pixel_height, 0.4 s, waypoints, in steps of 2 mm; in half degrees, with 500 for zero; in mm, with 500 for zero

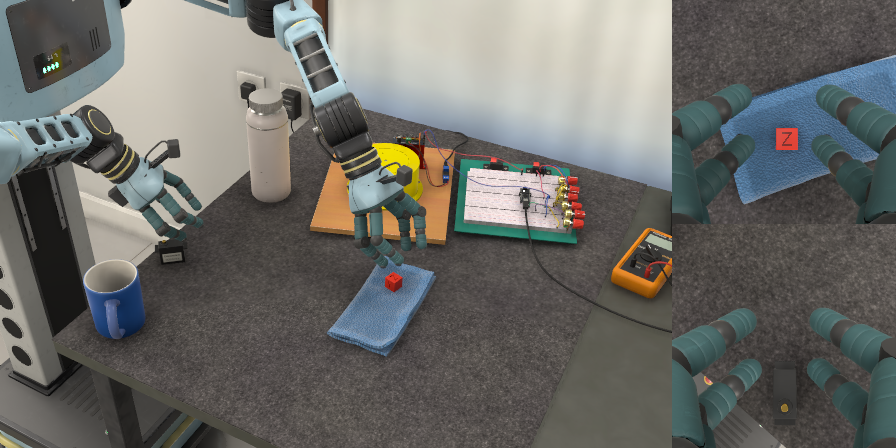R -246 795 1072, 59 80 12, 19 0 -98, 31, tips 19 -24 131, 19 23 131, -19 24 131, -19 -23 131. L 100 788 981, 42 81 -41, -70 0 -72, 38, tips 19 27 131, 19 -27 131, -19 -28 131, -19 27 131. Camera 1627, 0 60 80, 100 0 0

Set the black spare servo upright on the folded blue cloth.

R180230404499498504501t500499500i500501500m500501500r500499500 L391179456500500500499t500500500i500500500m500500500r500499500
